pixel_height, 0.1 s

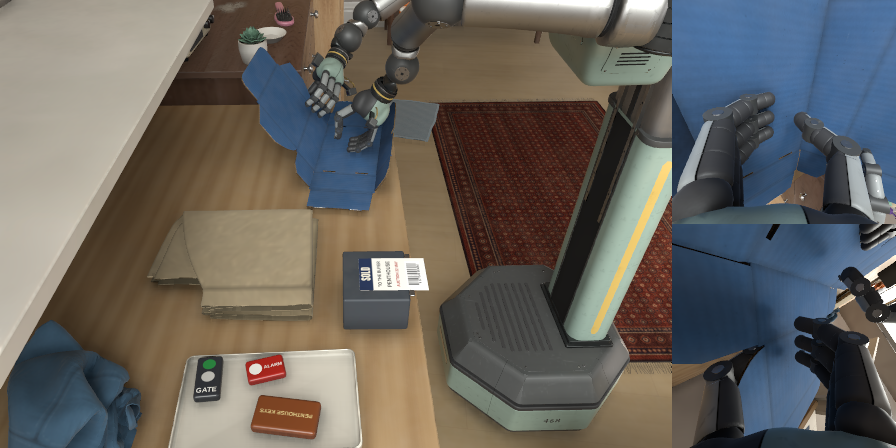R -75 653 1270, -43 50 -75, 62 -44 -65, 22, tips 0 -20 142, 23 20 145, 0 20 145, -23 20 145. L 16 693 1182, -54 83 8, -83 -55 12, 22, tips 0 21 145, 23 -19 146, 0 -19 146, -23 -19 146. Base. Camera 721, -1 64 77, 100 1 0

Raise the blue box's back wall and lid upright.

R314105074507490516493t500502500i500500501m500500501r500500501 L347140020501500499510t500500499i500490503m500490502r500490502 B500500500
